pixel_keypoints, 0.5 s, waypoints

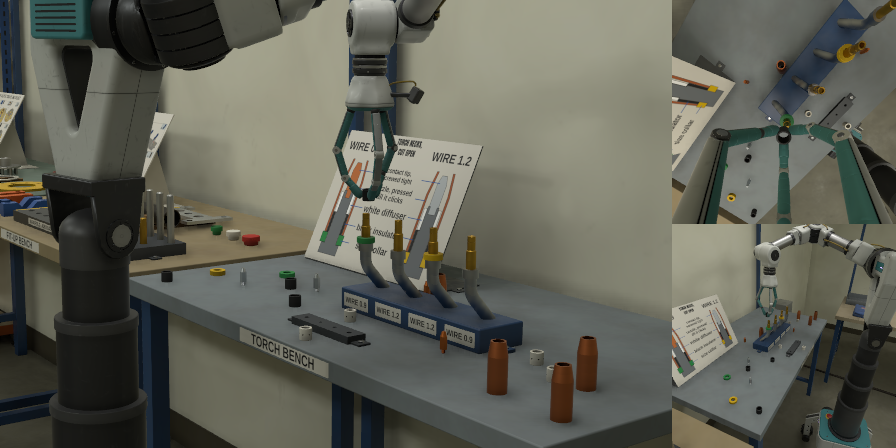R 57 -56 1937, 0 98 17, -70 12 -70, 17, tips 0 -15 199, 12 7 199, -13 7 199. Base. Camera 482, 1 -99 -17

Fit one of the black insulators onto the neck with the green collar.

R530354498534456495525458501t500508498i488494496m511493496 B500500500
